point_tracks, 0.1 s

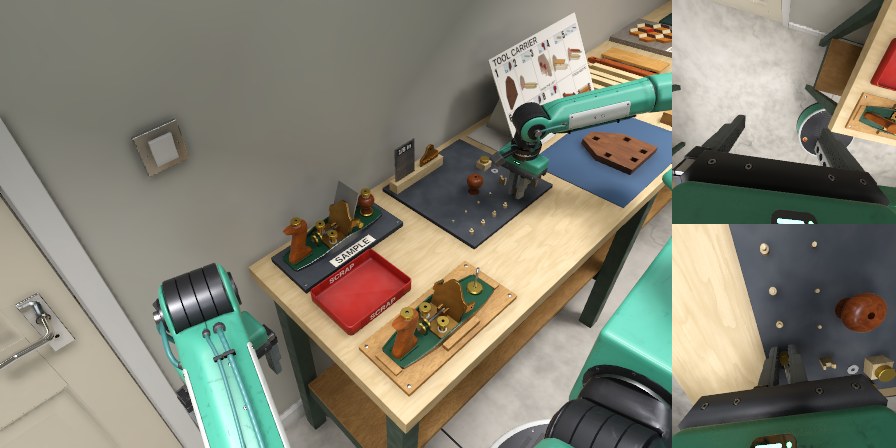R 465 -84 1271, 8 72 69, -64 -49 59, 14. L -133 237 691, 9 72 68, 72 -52 46, 110. Base. Camera 894, -9 -72 -69
0: (523.2, 152.7, 1.188)
1: (520.4, 193.5, 1.261)
2: (509.3, 187.7, 1.281)
10: (218.7, 344.4, 0.608)
11: (275.7, 361.5, 0.721)
12: (201.1, 424.8, 0.661)
base: (0.000, 0.000, 0.000)

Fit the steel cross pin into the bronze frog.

0: (524.8, 148.6, 1.171)
1: (519.7, 189.3, 1.247)
2: (512.8, 185.8, 1.259)
10: (218.7, 344.6, 0.608)
11: (275.6, 361.6, 0.721)
12: (201.0, 425.0, 0.661)
